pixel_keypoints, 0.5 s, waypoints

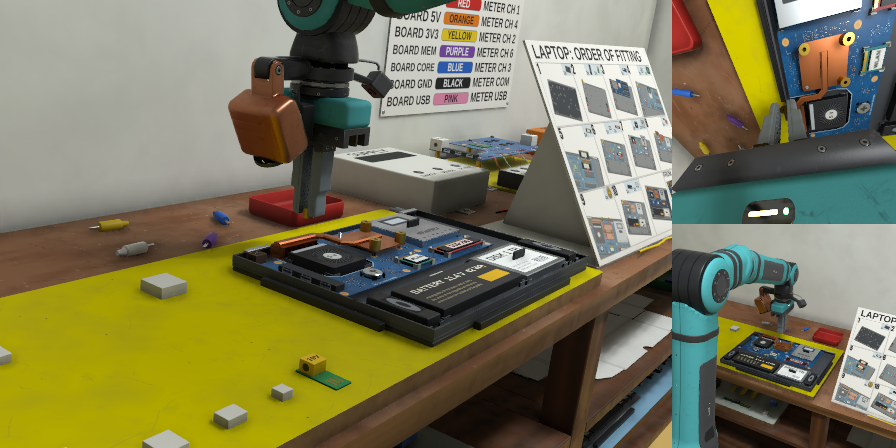R -30 -23 884, -10 96 26, 79 23 -56, 11. Camera 1086, 10 -96 -27

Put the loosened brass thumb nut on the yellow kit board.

R450337520445491520439497519
